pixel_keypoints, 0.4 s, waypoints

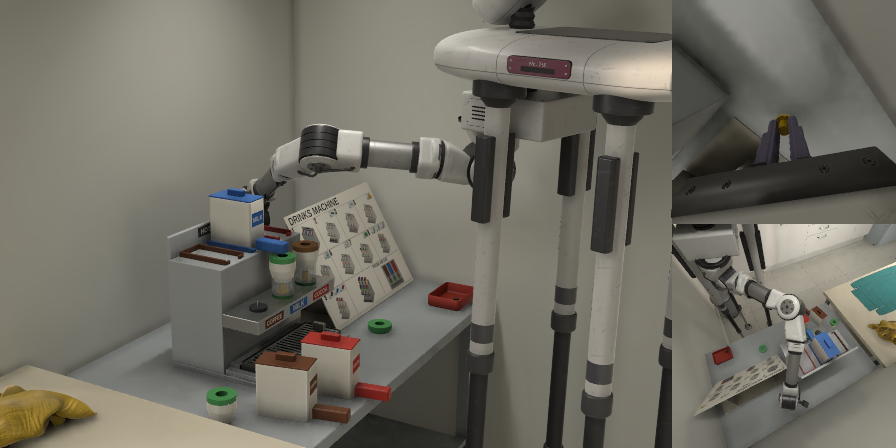R -200 151 2394, 0 96 27, -50 -23 84, 13. Base. Camera 878, 0 -96 -28

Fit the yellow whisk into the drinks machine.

R420513498423582500418577497
